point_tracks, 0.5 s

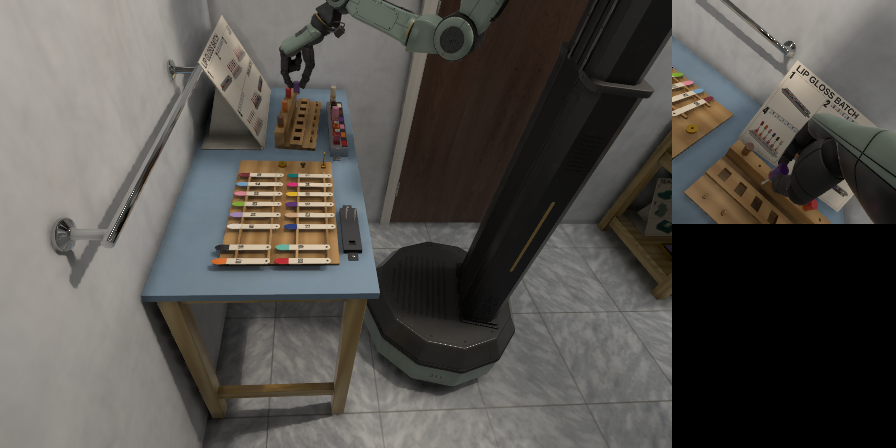R -120 -431 1130, -7 72 69, -99 2 -11, 4, tips 19 40 148, 21 74 150, 8 53 77, -13 51 69. Base. Camera 1415, 6 -72 -69
0: (295.4, 40.0, 1.047)
1: (299.5, 81.8, 1.131)
2: (291.7, 81.6, 1.129)
3: (0.019, 0.040, 0.148)
4: (0.021, 0.074, 0.150)
5: (0.008, 0.053, 0.077)
6: (-0.013, 0.051, 0.069)
base: (0.000, 0.000, 0.000)

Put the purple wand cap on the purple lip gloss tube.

0: (320.2, 38.9, 1.070)
1: (321.4, 79.2, 1.158)
2: (316.4, 80.6, 1.148)
3: (0.021, 0.051, 0.145)
4: (0.023, 0.063, 0.146)
5: (0.008, 0.054, 0.076)
6: (-0.013, 0.051, 0.068)
